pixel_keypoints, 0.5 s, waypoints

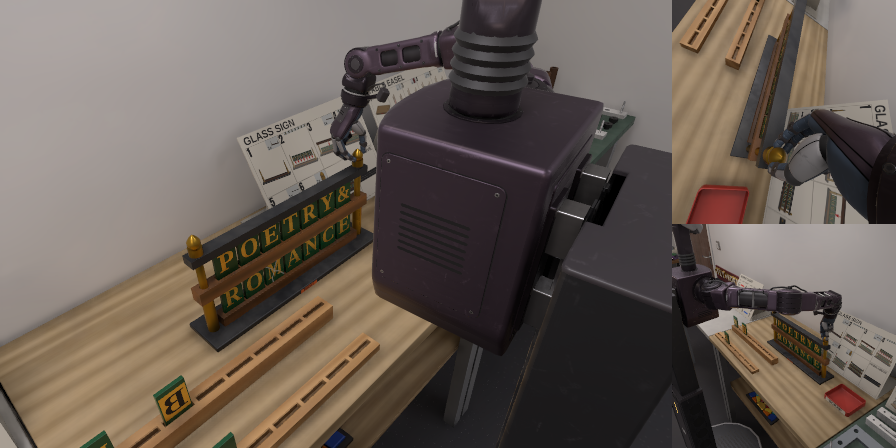R 48 -165 1074, 39 66 65, -85 53 -3, 18, tips 13 24 104, 21 53 106, 5 56 106, -9 35 47, -18 35 43. Base. Camera 729, -1 -82 -58

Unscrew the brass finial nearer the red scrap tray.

R521338474520386504520398494t502520493i497488496m500488495r500500500l500499500 B500500500
